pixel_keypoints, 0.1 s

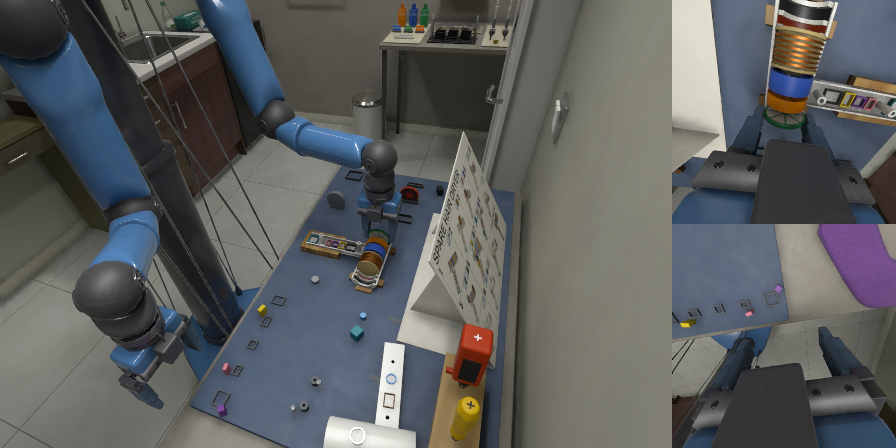R -273 248 626, 8 73 67, -35 65 -67, 94. L 110 24 933, 8 73 67, -93 -19 32, 55. Base. Camera 1566, -8 -73 -68

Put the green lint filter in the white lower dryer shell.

R309661500 L542459502529511500555518503 B500500500
